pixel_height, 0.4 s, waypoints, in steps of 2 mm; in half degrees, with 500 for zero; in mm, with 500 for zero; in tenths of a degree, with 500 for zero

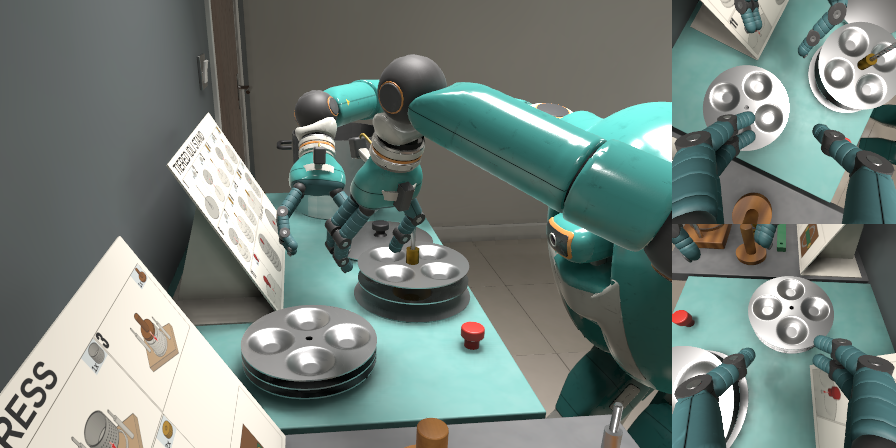R -33 345 806, 1 75 -67, -99 -8 -11, 64, tips 0 -41 146, 12 40 147, -12 40 147. L 40 304 688, -16 93 34, 89 -1 46, 63, tips 0 41 145, 12 -39 147, -12 -40 147. Base. Camera 1356, -1 36 93, 100 2 0

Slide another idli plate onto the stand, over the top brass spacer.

R309273484499502501500t500500500i500500500m500500500 L338321500526521524501t500500500i500500500m500499500 B500500500
